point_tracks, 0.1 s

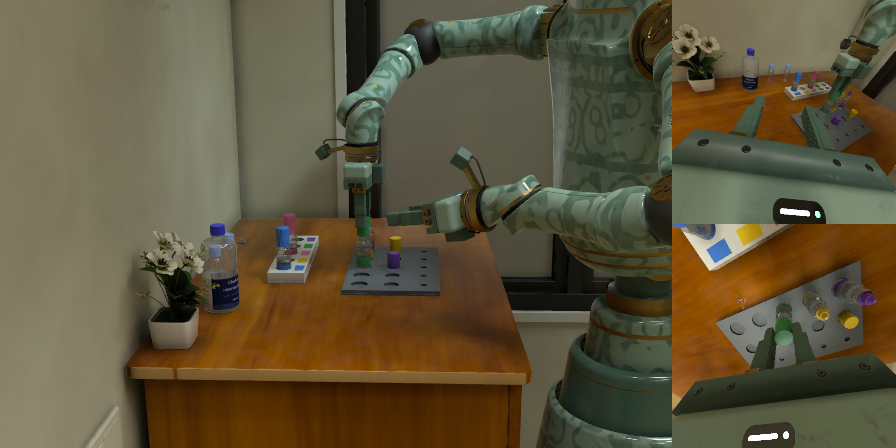R 53 -7 1679, 3 97 25, 26 -25 93, 23. L 113 -14 1367, -75 6 65, 63 -20 75, 52. Base. Camera 520, -2 -97 -25
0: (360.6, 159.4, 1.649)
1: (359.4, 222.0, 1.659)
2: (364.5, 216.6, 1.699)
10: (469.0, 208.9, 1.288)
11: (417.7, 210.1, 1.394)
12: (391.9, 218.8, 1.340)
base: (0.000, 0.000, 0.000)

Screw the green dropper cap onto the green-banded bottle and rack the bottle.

0: (360.5, 163.7, 1.651)
1: (359.9, 225.6, 1.666)
2: (363.8, 221.3, 1.697)
10: (468.9, 208.9, 1.288)
11: (417.6, 210.1, 1.394)
12: (391.9, 218.8, 1.340)
